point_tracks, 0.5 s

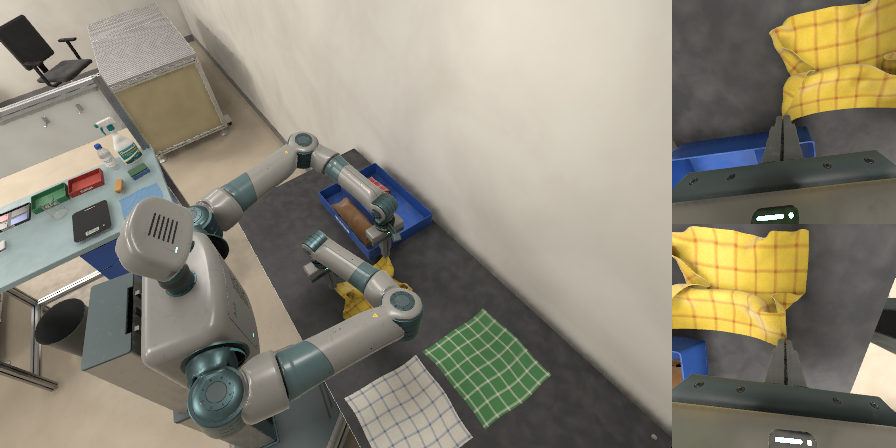R -13 218 1246, 18 60 78, -84 50 -19, 2. L 187 108 1298, 13 63 77, -85 47 -23, 2. Base. Camera 1150, -13 -63 -77
0: (324.7, 266.8, 1.153)
1: (333.9, 282.0, 1.248)
2: (328.8, 285.2, 1.244)
10: (383.9, 232.5, 1.206)
11: (382.4, 253.3, 1.296)
12: (387.1, 250.5, 1.301)
base: (0.000, 0.000, 0.000)

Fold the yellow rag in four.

0: (325.1, 269.8, 1.179)
1: (333.9, 284.5, 1.275)
2: (329.3, 287.4, 1.271)
10: (382.9, 236.4, 1.233)
11: (381.7, 256.4, 1.323)
12: (385.9, 253.8, 1.328)
